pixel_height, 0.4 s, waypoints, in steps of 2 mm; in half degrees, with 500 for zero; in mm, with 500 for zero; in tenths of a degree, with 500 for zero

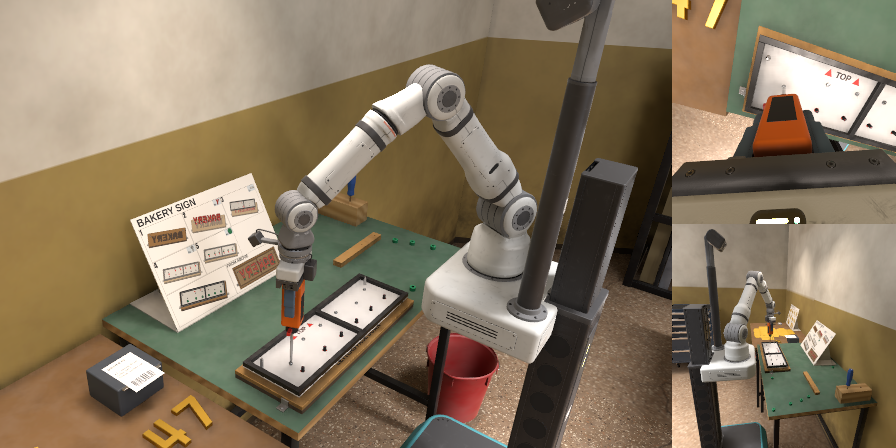R -50 744 1077, -1 100 0, 21 0 98, 42. Base. Camera 1762, 3 45 89, 100 -6 0

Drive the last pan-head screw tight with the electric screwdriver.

R292308504500501499490 B500500500
